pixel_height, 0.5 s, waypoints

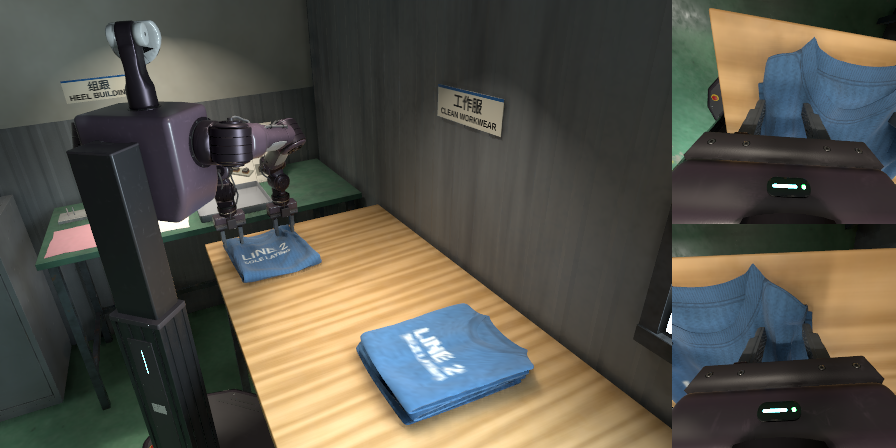R -253 817 1637, 0 100 0, 90 0 43, 51. L -437 813 1553, 0 100 0, 90 0 43, 51. Base. Camera 842, -3 44 90, 100 6 0

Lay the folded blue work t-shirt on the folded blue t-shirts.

R283225046500500500500 L232237049 B500500500
